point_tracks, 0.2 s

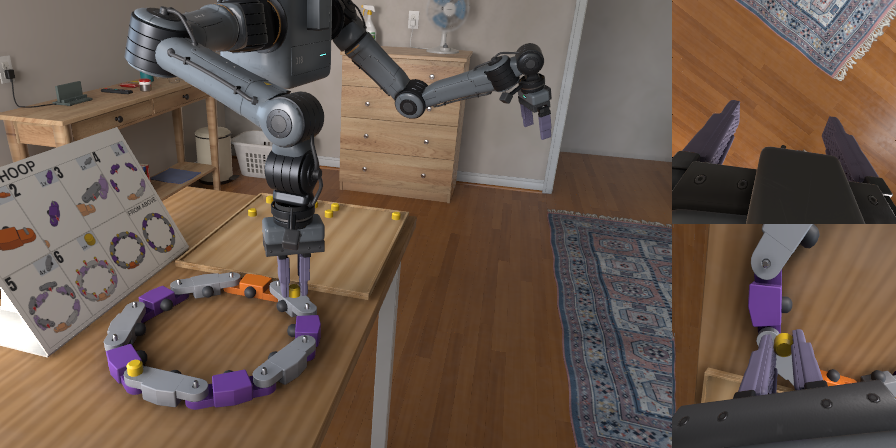R -71 106 943, -2 91 41, -97 7 -21, 21. L 582 -278 1614, 29 80 53, 18 50 -85, 94. Base. Camera 561, 2 -92 -40
0: (292.2, 220.9, 0.894)
1: (304.8, 284.5, 0.948)
2: (281.0, 286.8, 0.939)
10: (531.6, 88.5, 1.551)
11: (545.6, 134.0, 1.565)
12: (526.6, 120.2, 1.662)
base: (0.000, 0.000, 0.000)

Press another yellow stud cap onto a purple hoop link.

0: (269.4, 234.4, 0.845)
1: (277.3, 301.2, 0.897)
2: (265.3, 303.5, 0.890)
10: (531.6, 88.5, 1.550)
11: (545.7, 134.0, 1.565)
12: (526.6, 120.2, 1.662)
